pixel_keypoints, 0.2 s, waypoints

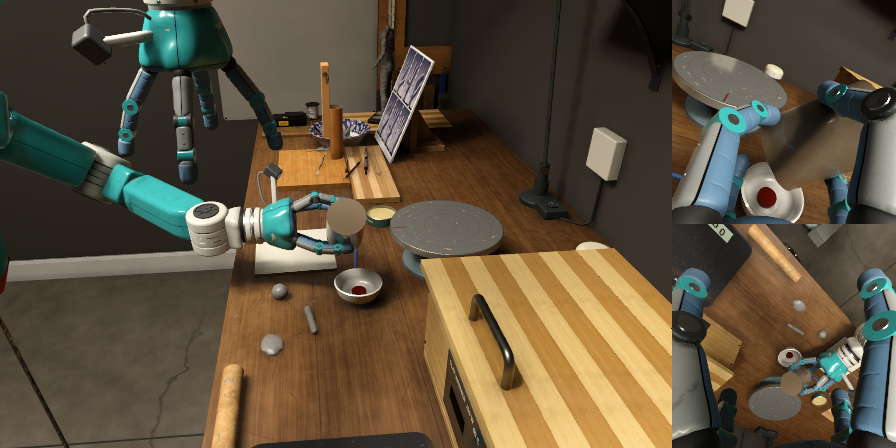R -134 -81 520, 2 87 48, -7 -48 87, 126, tips 0 -73 123, 72 0 123, 0 72 123, -72 0 123. L 9 -6 851, 100 -6 2, -3 -66 -75, 81, tips 0 41 123, 14 0 123, 0 -53 123, -58 0 127. Camera 1339, -2 -87 -49

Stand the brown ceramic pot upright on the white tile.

R346184500353420500375343500 L427489508500465498501504510t500499500i488500494m500499500r520500501
